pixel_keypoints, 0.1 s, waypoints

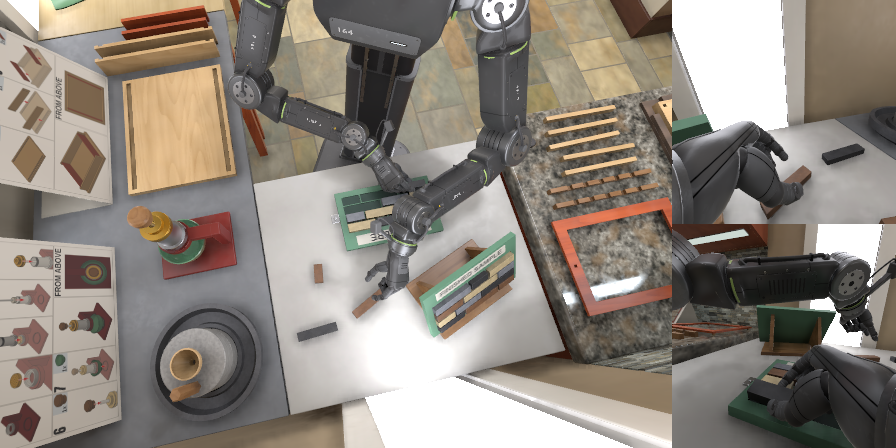R 201 -106 978, 72 30 63, 18 79 -58, 9, tips 14 24 104, 13 54 106, 6 38 52, -9 36 47, -18 35 43. L 85 149 843, -57 49 67, -30 -87 38, 19, tips 13 -17 105, 13 -61 105, 5 -37 62, -8 -34 56, -18 -33 50. Base. Camera 938, 0 -28 -96

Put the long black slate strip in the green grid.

R545414501572437498574444503t500511497i502488496m500500501r500500500l501499501 L554583501516600501523629497t500500500i500499500m500500500r500500500l500500500 B500500500
